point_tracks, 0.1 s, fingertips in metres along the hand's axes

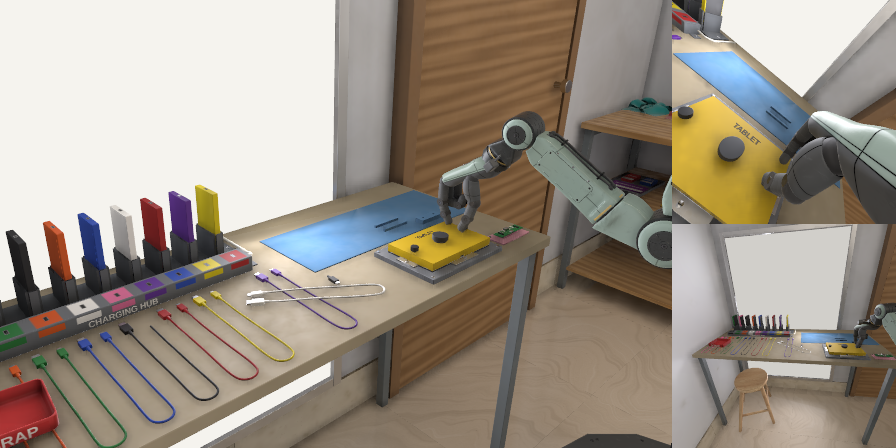R 280 -9 1386, -2 92 38, -72 -28 64, 13, tips 34 33 149, 20 78 150, 8 52 89, -14 48 80. Base. Camera 1388, 1 -92 -39
0: (461.1, 169.4, 1.340)
1: (462.0, 220.9, 1.376)
2: (450.1, 217.0, 1.396)
3 thumb: (0.034, 0.033, 0.149)
4 index: (0.020, 0.078, 0.150)
5 middle: (0.008, 0.052, 0.089)
6 ring: (-0.014, 0.048, 0.080)
base: (0.000, 0.000, 0.000)

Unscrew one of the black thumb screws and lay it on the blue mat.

0: (469.4, 170.1, 1.340)
1: (470.2, 221.3, 1.377)
2: (458.2, 217.6, 1.397)
3 thumb: (0.018, 0.034, 0.149)
